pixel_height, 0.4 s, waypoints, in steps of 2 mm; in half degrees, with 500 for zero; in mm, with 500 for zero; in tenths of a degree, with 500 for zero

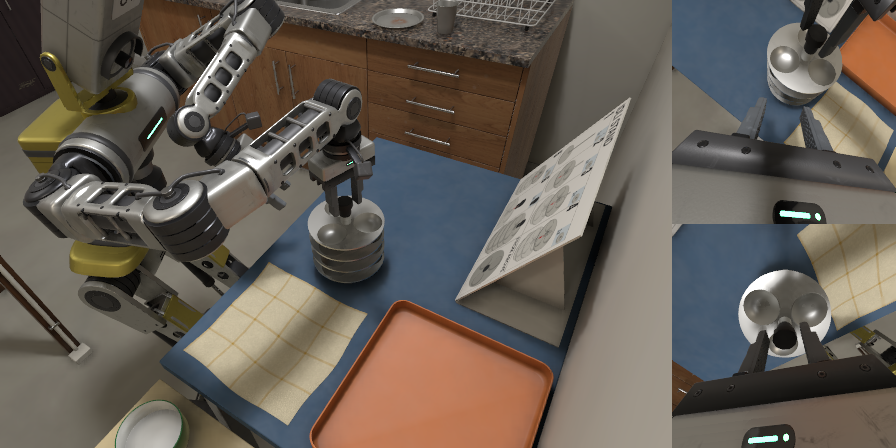R -20 556 620, 1 100 0, -80 0 -61, 44. L -146 558 659, 66 75 -4, -7 1 -100, 48. Base. Camera 1569, -5 70 71, 100 7 0

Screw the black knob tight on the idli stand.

R344202506500413500496 L280193506 B500500500
